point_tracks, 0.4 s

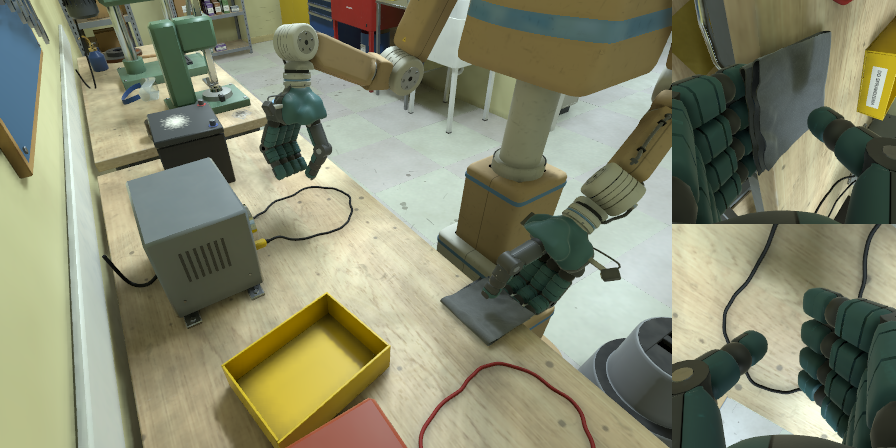R -83 -135 930, 0 92 40, -86 -20 47, 30, tips 0 -29 180, 43 26 183, 14 26 183, -14 26 183, -43 26 183. L 315 130 752, -67 72 18, -61 -39 -69, 43, tips 0 36 180, 43 -33 183, 14 -33 183, -14 -33 183, -43 -33 183. Camera 1514, -6 -78 -63
0: (297.5, 113.2, 0.882)
1: (308.4, 167.0, 0.918)
2: (291.0, 164.1, 0.942)
3: (0.000, -0.029, 0.180)
4: (0.043, 0.026, 0.183)
5: (0.014, 0.026, 0.183)
6: (-0.014, 0.026, 0.183)
7: (-0.043, 0.026, 0.183)
10: (548.8, 246.6, 0.730)
11: (495.0, 286.9, 0.730)
12: (505.8, 295.8, 0.774)
13: (0.000, 0.036, 0.180)
14: (0.043, -0.033, 0.183)
15: (0.014, -0.033, 0.183)
16: (-0.014, -0.033, 0.183)
17: (-0.043, -0.033, 0.183)

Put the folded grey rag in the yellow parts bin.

0: (297.7, 113.1, 0.882)
1: (308.6, 166.9, 0.919)
2: (291.1, 164.0, 0.942)
3: (0.000, -0.030, 0.180)
4: (0.043, 0.027, 0.183)
5: (0.014, 0.027, 0.183)
6: (-0.014, 0.027, 0.183)
7: (-0.043, 0.027, 0.183)
10: (551.0, 241.7, 0.723)
11: (496.7, 282.2, 0.723)
12: (507.6, 291.7, 0.768)
13: (0.000, 0.036, 0.181)
